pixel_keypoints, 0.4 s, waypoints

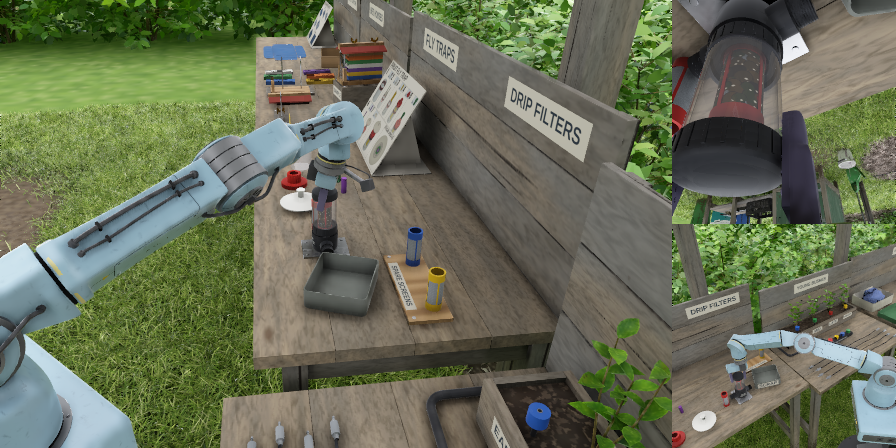R -33 -44 1167, -21 83 51, -16 49 -86, 56. Camera 669, 1 -87 -49

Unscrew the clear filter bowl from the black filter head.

R492399495489457502474483495
